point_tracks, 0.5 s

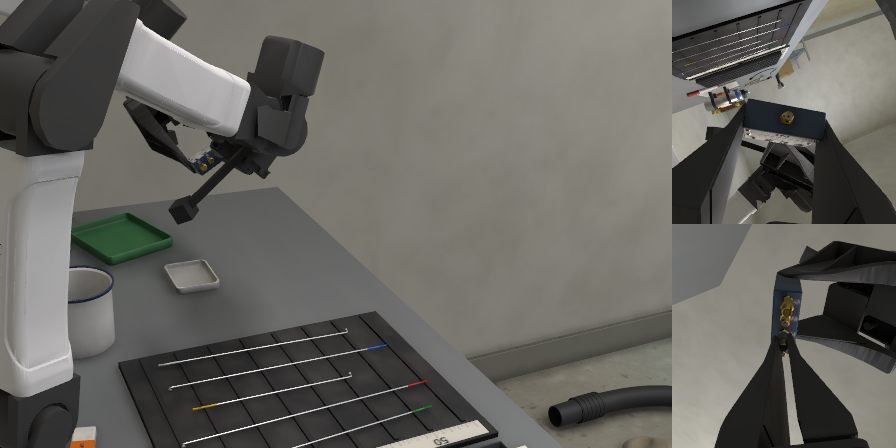R -144 -88 1074, -31 -12 94, -75 -58 -33, 7. L -172 -95 1133, 63 68 -39, 77 -61 19, 54. Camera 536, 5 -92 -40
0: (241.5, 158.4, 0.962)
1: (229.9, 160.0, 1.079)
2: (212.9, 146.9, 1.070)
10: (157.0, 96.4, 1.179)
11: (228.3, 135.6, 1.140)
12: (183.6, 168.6, 1.126)

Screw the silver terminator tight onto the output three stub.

0: (241.4, 158.4, 0.962)
1: (220.9, 162.7, 1.076)
2: (222.5, 145.1, 1.074)
10: (157.0, 96.4, 1.179)
11: (225.4, 137.8, 1.139)
12: (186.7, 166.3, 1.127)
